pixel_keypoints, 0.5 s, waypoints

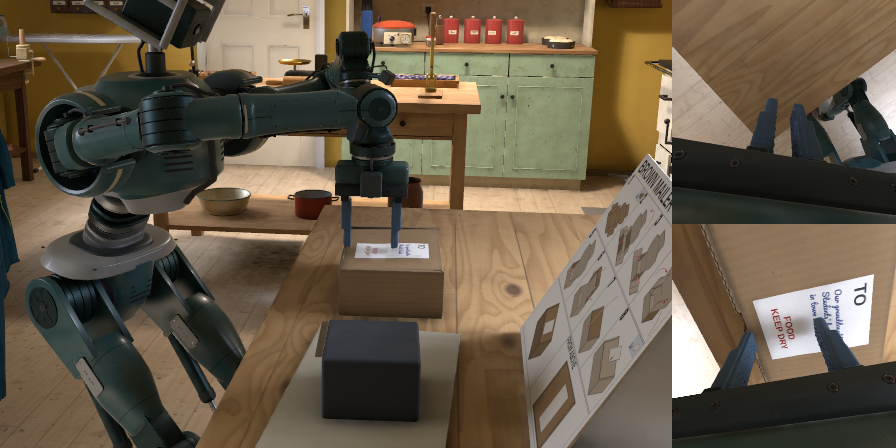R 55 23 1417, -1 96 28, 100 3 -7, 62. L 48 -156 1854, 6 100 0, -82 5 -57, 16. Base. Camera 500, 1 -96 -27

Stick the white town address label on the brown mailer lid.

R534417502503525502554532503 L519298500 B500500500
